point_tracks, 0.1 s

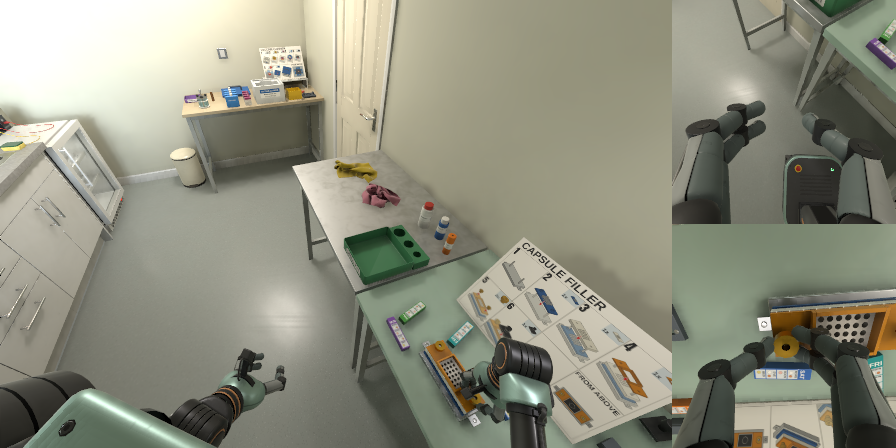R 342 427 637, 0 74 67, -33 -63 70, 15, tips 0 -17 145, 12 16 146, -12 16 146. L -159 336 614, 22 10 97, 95 21 -24, 38, tips 0 28 145, 12 -28 147, -12 -27 146. Base. Camera 823, 0 -74 -67
0: (495.2, 381.4, 0.557)
1: (480.4, 405.9, 0.625)
2: (470.1, 389.9, 0.650)
3: (0.000, -0.017, 0.145)
4: (0.012, 0.016, 0.146)
5: (-0.012, 0.016, 0.146)
10: (237.8, 392.5, 0.498)
11: (278.4, 369.9, 0.607)
12: (256.5, 361.3, 0.621)
13: (0.000, 0.028, 0.145)
14: (0.012, -0.028, 0.147)
15: (-0.012, -0.027, 0.146)
base: (0.000, 0.000, 0.000)

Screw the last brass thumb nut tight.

0: (494.6, 381.9, 0.556)
1: (475.3, 402.8, 0.629)
2: (473.5, 393.0, 0.644)
3: (0.000, 0.000, 0.137)
4: (0.012, 0.003, 0.141)
5: (-0.012, 0.001, 0.140)
10: (237.7, 392.6, 0.498)
11: (278.4, 369.9, 0.607)
12: (256.4, 361.4, 0.621)
14: (0.012, -0.028, 0.146)
15: (-0.012, -0.027, 0.147)
